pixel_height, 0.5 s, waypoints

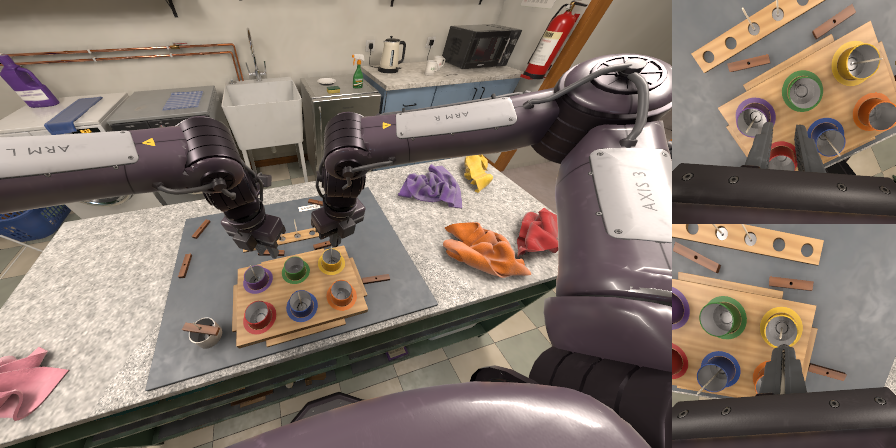R -1 448 357, -7 99 11, 86 0 51, 2. L -159 434 314, 5 99 11, 95 -1 -31, 24. Base. Camera 599, 0 74 68, 100 0 0

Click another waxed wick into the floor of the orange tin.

R342282100499530500498 L269223140501509501500 B500500500
